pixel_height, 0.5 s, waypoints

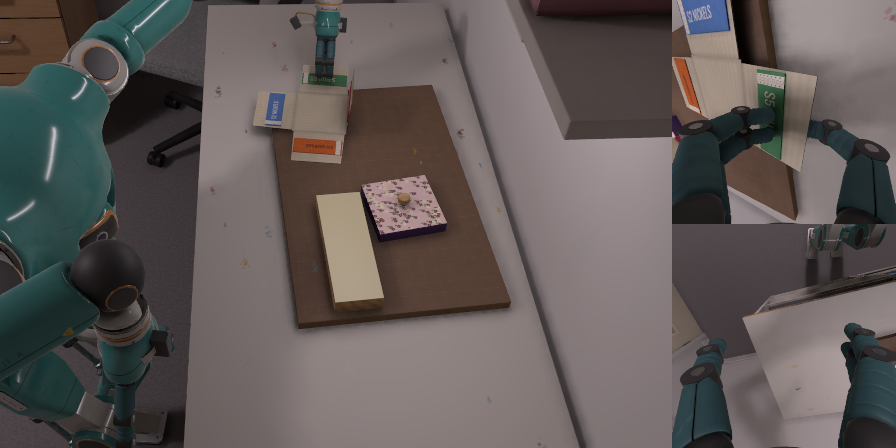R -204 841 465, 0 100 0, 10 0 100, 126, tips 0 -75 146, 12 74 147, -12 74 147. L 14 1065 1392, -2 90 -44, 5 44 90, 24, tips 0 23 130, 12 -17 131, -12 -17 131. Base. Camera 1106, 3 75 66, 100 -4 0

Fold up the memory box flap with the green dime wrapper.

R143392265 L324072054500500500489t500498499i500509500m500509500 B500500500
